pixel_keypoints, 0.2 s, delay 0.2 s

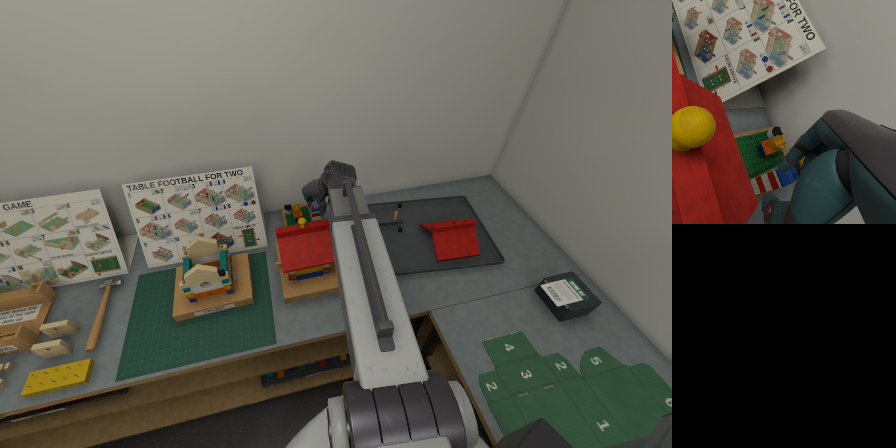R -64 -50 1020, 9 61 78, -73 -49 47, 12, tips 15 26 121, 15 69 123, 7 36 86, -9 32 78, -18 32 70. Base. Head -36 46. Camera 912, 0 -69 -72

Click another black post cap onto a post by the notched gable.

R500447555509485553499478554t500500500i500500500m500500500r500500500l500500500 B500500500 E501500
